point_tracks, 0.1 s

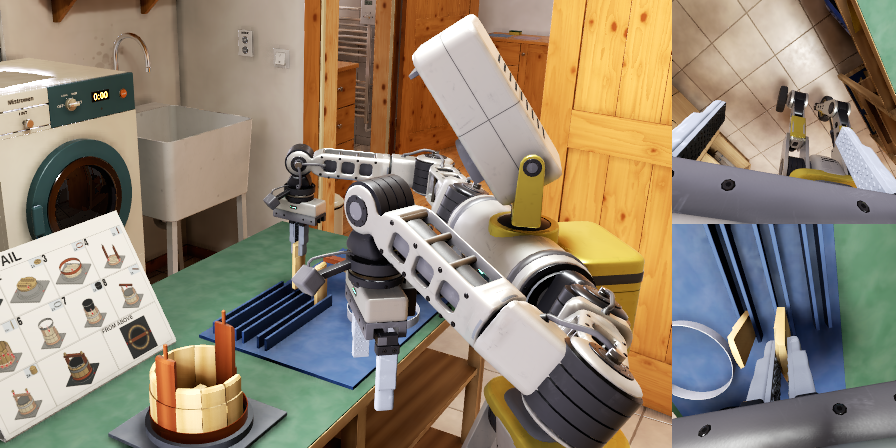R -84 56 1802, -3 94 35, -86 -20 47, 9. L 42 175 944, -2 94 34, -19 -34 92, 110. Base. Camera 1638, 2 -94 -34
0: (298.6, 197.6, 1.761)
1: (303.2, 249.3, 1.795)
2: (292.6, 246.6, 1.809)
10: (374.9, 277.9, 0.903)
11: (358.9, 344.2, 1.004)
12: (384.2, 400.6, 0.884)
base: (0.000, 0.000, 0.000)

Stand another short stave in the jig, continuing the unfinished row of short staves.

0: (295.5, 197.1, 1.714)
1: (298.7, 249.7, 1.751)
2: (290.9, 247.9, 1.760)
10: (374.7, 278.1, 0.903)
11: (358.8, 344.3, 1.004)
12: (384.1, 400.8, 0.885)
